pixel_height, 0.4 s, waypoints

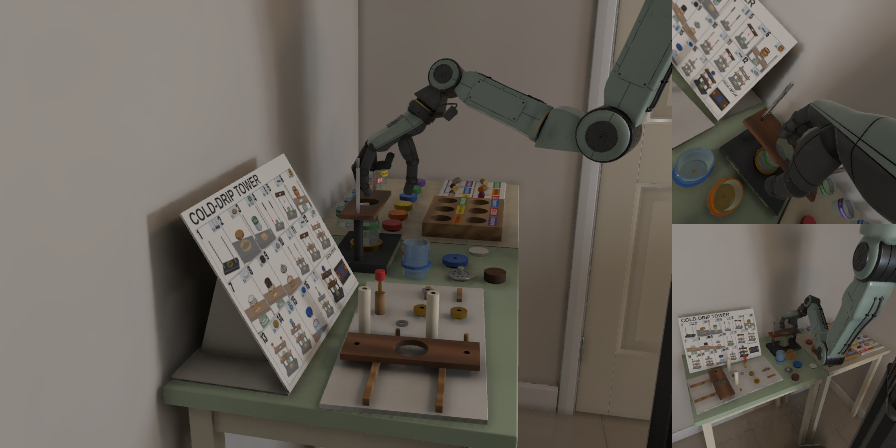R 106 365 1408, -2 100 2, -100 -2 -5, 69, tips 19 12 149, 31 100 150, 8 100 150, -13 48 80. Base. Camera 529, 0 30 95, 100 1 0

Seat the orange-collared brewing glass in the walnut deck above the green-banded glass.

R411196146500460500495t501502500i500498500m500498500r500500501 B500500500
